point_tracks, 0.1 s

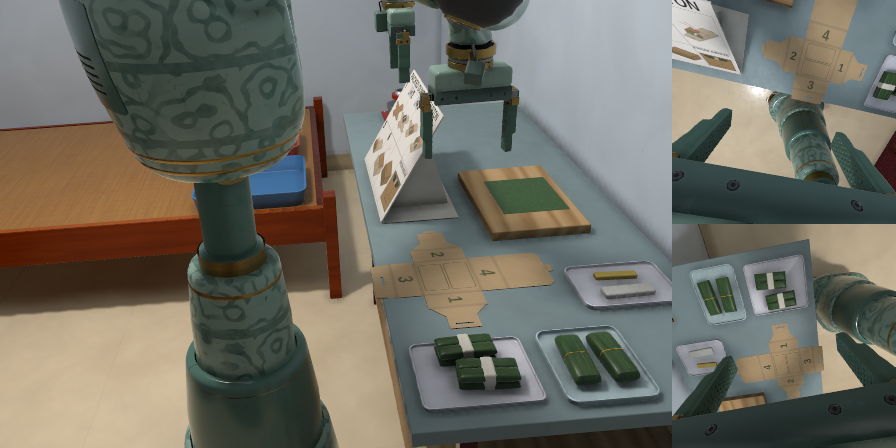R 197 -117 1024, 5 89 46, -99 10 -8, 110. L 126 -307 1355, 6 90 44, 6 44 -90, 110. Base. Camera 1575, -6 -89 -46
0: (469.3, 65.3, 0.970)
1: (508.3, 141.0, 1.029)
2: (423.6, 148.6, 1.019)
10: (397.2, 5.4, 1.302)
11: (403.6, 76.0, 1.296)
12: (394.0, 60.7, 1.413)
base: (0.000, 0.000, 0.000)

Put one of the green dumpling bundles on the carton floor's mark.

0: (469.8, 69.8, 0.970)
1: (509.5, 146.4, 1.026)
2: (423.3, 151.8, 1.023)
10: (397.4, 5.4, 1.303)
11: (403.7, 76.0, 1.297)
12: (394.2, 60.8, 1.414)
